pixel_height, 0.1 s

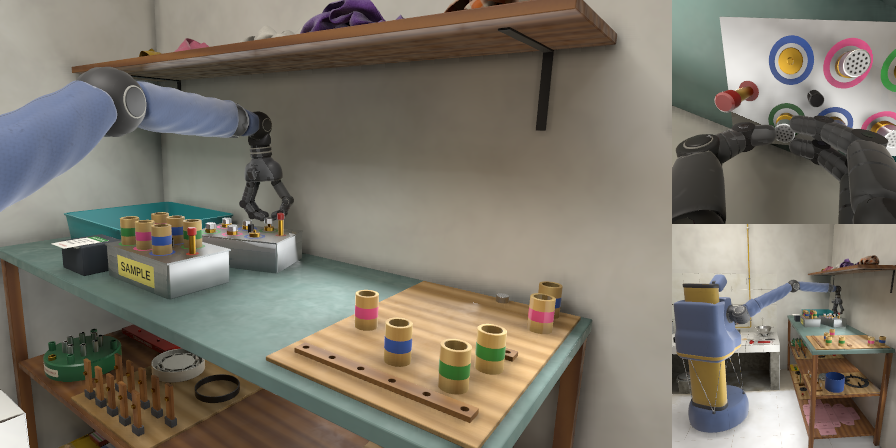R -188 253 1355, 10 99 3, -94 9 34, 15, tips 0 -21 159, 15 16 160, -15 18 160. Base. Camera 372, 0 19 98, 100 -2 0

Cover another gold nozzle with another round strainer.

R268221111500500500497t500502499i500499500m500498499 B500500500
